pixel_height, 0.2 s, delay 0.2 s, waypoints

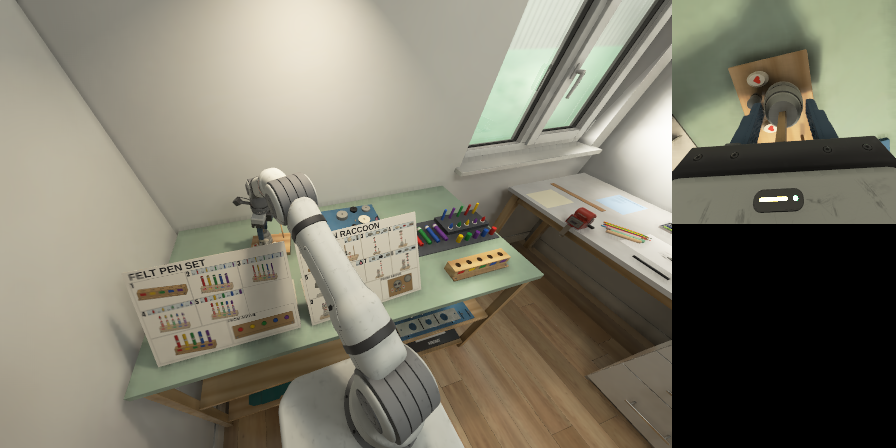R -310 671 677, -13 99 0, 0 0 100, 53. Base. Camera 755, 0 68 73, 100 0 0

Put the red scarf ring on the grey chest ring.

R264222132499499501500 B500500500
